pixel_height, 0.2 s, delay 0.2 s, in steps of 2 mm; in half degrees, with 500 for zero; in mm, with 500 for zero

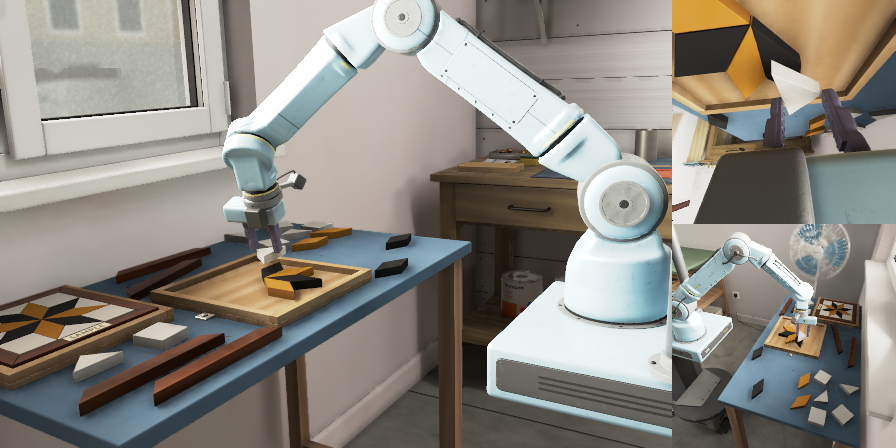R -124 298 1189, 12 95 28, -90 -1 43, 38. Camera 1146, -1 22 98, 100 4 0

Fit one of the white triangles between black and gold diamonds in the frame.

R297256423499511500496
